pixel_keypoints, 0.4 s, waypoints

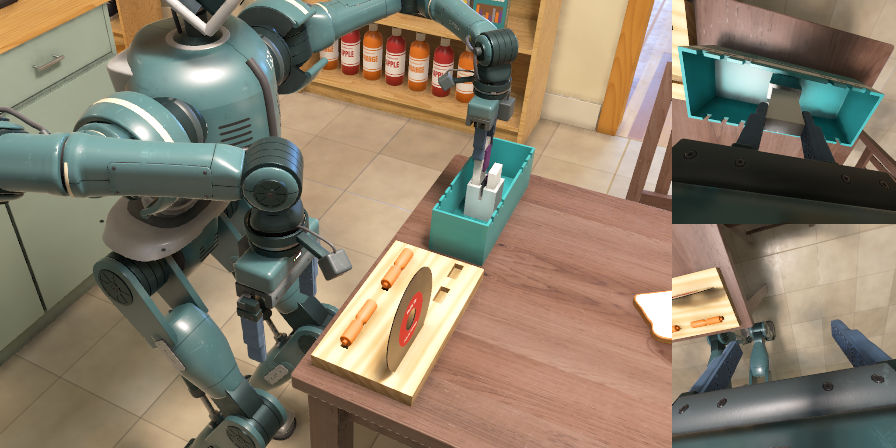R -63 112 872, 1 78 62, -46 56 -69, 110. L 286 -148 1411, 1 78 62, 48 -55 68, 39. Base. Camera 929, -1 -78 -62

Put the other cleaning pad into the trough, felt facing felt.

R441523501 L650326515648396512639415516 B500500500
